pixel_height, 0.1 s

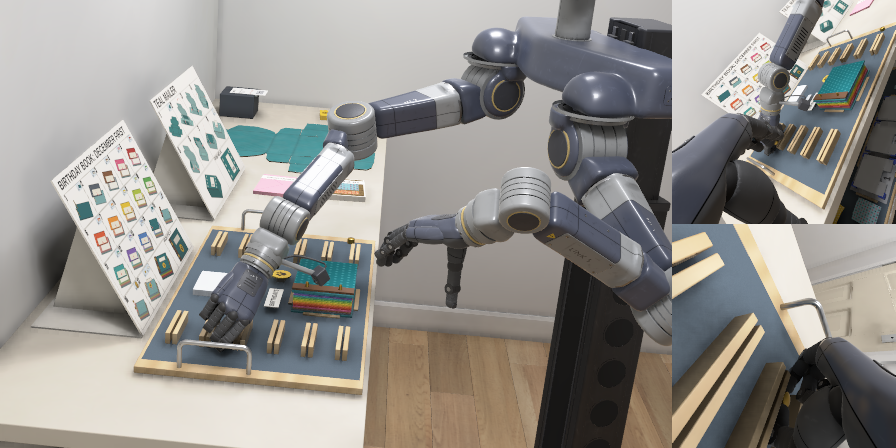R -142 749 1462, -50 87 3, -6 0 -100, 5, tips 17 31 107, 18 58 108, 6 43 74, -10 40 65, -21 39 59. L 169 557 1345, -18 97 18, 70 26 -67, 96, tips 15 12 123, 21 -106 124, 4 -106 125, -13 -107 122, -28 -104 102. Base. Camera 763, 2 34 94, 100 -7 0

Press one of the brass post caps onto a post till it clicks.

R216339023500500500495t501506497i501494497m500500497r500500497l500500497 L421277207t500500500 B500500500
